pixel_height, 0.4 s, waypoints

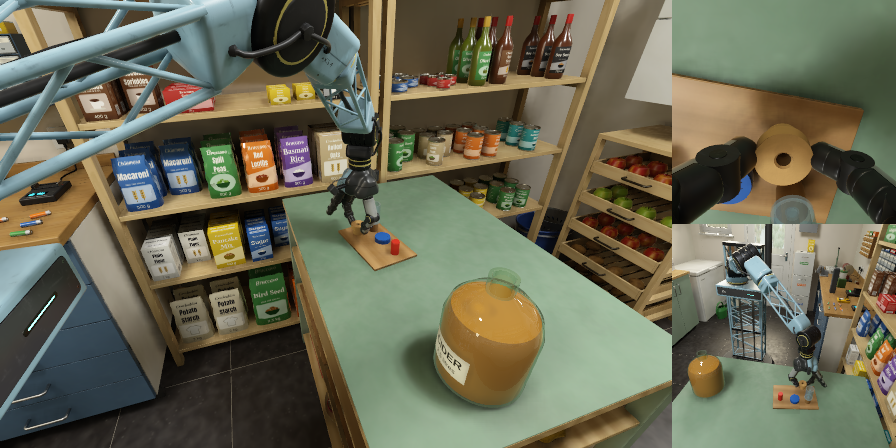R 49 484 807, -2 100 3, -56 -4 83, 34, tips 0 -30 175, 30 106 172, 0 27 178, -30 106 172. Camera 550, -2 52 86, 100 3 0

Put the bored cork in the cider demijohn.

R370214130500500500485t500519493i500497501m500471489r500497501
